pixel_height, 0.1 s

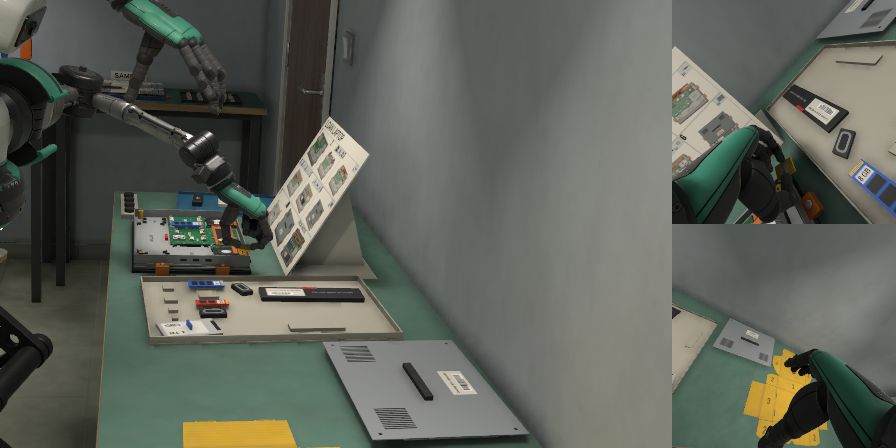R -202 214 1304, 0 100 0, 100 0 -7, 96, tips 15 -12 123, 21 106 124, 4 106 125, -13 107 122, -28 104 102. L -134 600 1864, -1 100 1, -100 -1 1, 9, tips 18 -30 106, 18 -63 108, 6 -45 65, -10 -41 58, -22 -41 52. Base. Camera 658, 2 27 96, 100 -8 0

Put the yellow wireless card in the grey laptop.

R173098444 L236244058499534500491t500497499i501506497m500500500r500499500l501500500 B500500500
